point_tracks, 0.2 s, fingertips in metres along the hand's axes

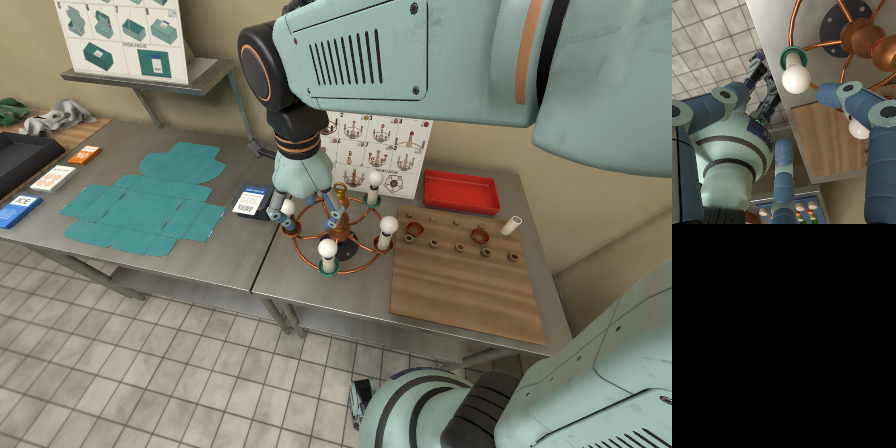R -49 -18 457, 1 59 81, 86 -42 30, 61, tips 0 -40 147, 33 19 147, -33 19 147. Base. Head -4 54. Camera 1547, 0 -59 -81
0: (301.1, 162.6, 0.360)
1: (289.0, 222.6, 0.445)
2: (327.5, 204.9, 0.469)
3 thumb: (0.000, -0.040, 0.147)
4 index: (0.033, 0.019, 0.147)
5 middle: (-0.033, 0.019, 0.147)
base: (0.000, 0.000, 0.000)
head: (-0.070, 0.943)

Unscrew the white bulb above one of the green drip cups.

0: (310.8, 174.5, 0.381)
1: (297.1, 222.4, 0.476)
2: (335.0, 218.6, 0.481)
3 thumb: (0.000, -0.035, 0.146)
4 index: (0.028, 0.016, 0.146)
5 middle: (-0.028, 0.016, 0.146)
